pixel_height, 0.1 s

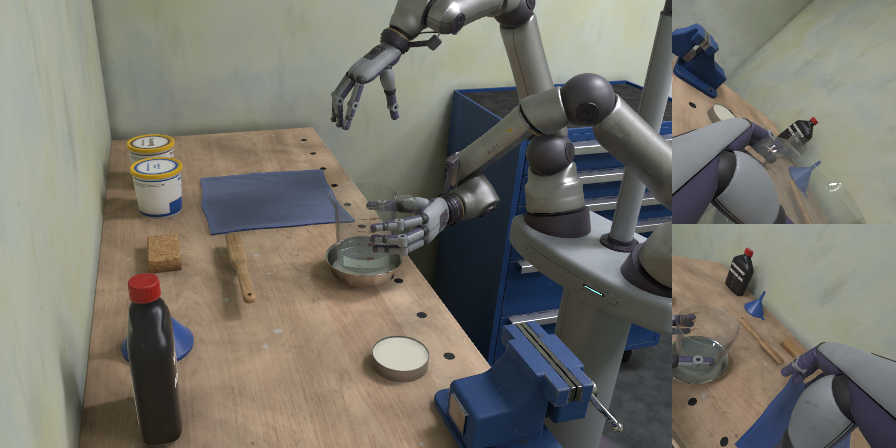R 77 413 1327, 0 100 0, -87 0 -49, 106, tips 16 -12 136, 28 115 137, 6 116 138, -18 116 134. L 85 542 1109, -100 5 -2, -2 0 100, 103, tips 16 10 136, 28 -111 138, 6 -109 138, -17 -106 134. Camera 664, 1 45 89, 100 -2 0

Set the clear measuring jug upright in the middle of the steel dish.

R368117251 L375224111501500500485t502473504i499514502m500509500r500505501
